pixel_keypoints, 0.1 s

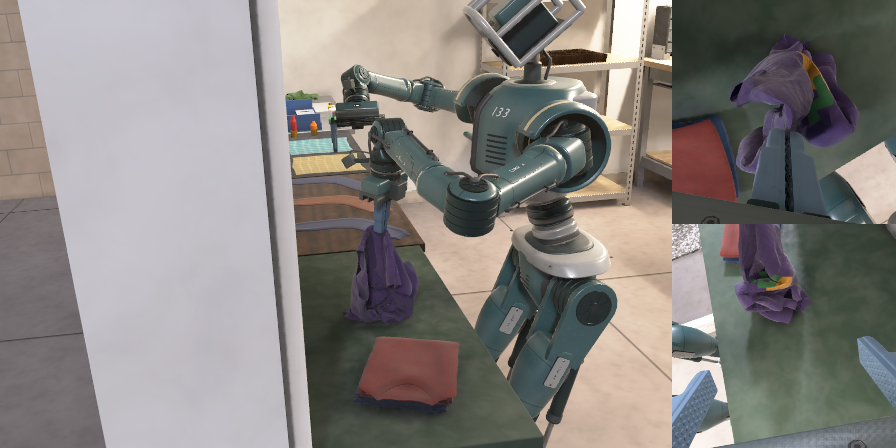R 59 -200 1769, 4 91 -42, -100 5 2, 110. L 96 4 1490, -5 89 44, 62 -32 72, 2. Base. Camera 1555, -5 -94 -34

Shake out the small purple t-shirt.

R520323500 L546397495542472497537475501 B500500500
